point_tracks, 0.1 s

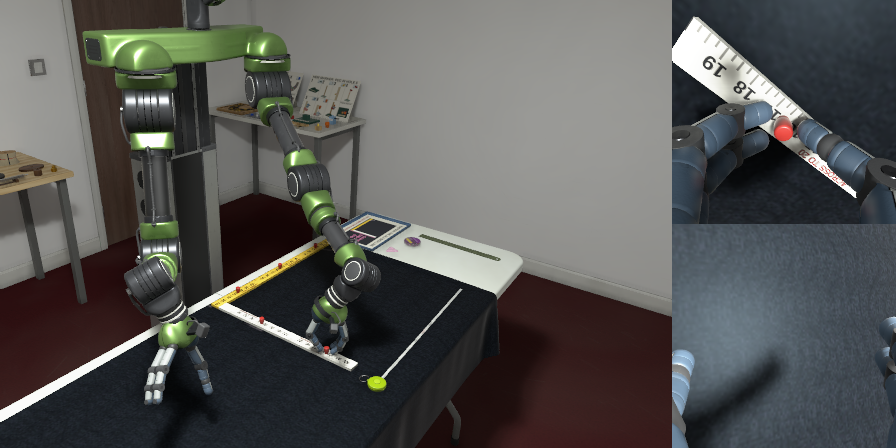R -310 337 1092, 12 96 -24, -50 -15 -85, 126, tips 0 -75 146, 12 74 147, -12 74 147. L -24 323 1428, -7 90 44, -100 -4 -8, 18, tips 0 18 146, 12 -17 147, -12 -18 147. Base. Camera 903, 3 -92 -40
0: (177.8, 330.3, 1.120)
1: (206.5, 386.5, 1.154)
2: (152.6, 395.1, 1.030)
3: (0.000, -0.075, 0.146)
4: (0.012, 0.074, 0.147)
5: (-0.012, 0.074, 0.147)
10: (328.9, 307.9, 1.375)
11: (318.5, 345.5, 1.426)
12: (333.1, 345.8, 1.429)
13: (0.000, 0.018, 0.146)
14: (0.012, -0.017, 0.147)
15: (-0.012, -0.018, 0.147)
base: (0.000, 0.000, 0.000)

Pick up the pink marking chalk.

0: (177.8, 330.4, 1.120)
1: (206.5, 386.5, 1.154)
2: (152.5, 395.1, 1.030)
10: (329.1, 298.9, 1.365)
11: (318.7, 337.1, 1.416)
12: (333.3, 337.4, 1.419)
14: (0.012, -0.016, 0.146)
15: (-0.012, -0.017, 0.147)
